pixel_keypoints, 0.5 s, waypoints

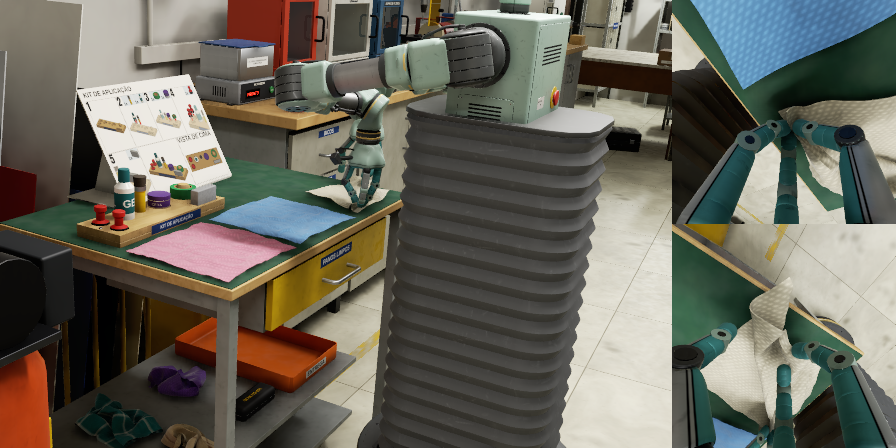R 75 -141 2182, -6 95 31, 90 19 -40, 53, tips 0 -66 147, 16 9 147, -16 9 146. L 68 -56 1990, -6 95 30, -88 -20 44, 6, tips 0 20 144, 6 4 147, -4 5 147. Base. Camera 1382, 6 -95 -31

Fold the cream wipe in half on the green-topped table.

R546354491528417489557422493t500500500i500500500m500500500 L530394500519463502534467498t500492497i474507483m524507483 B500500500
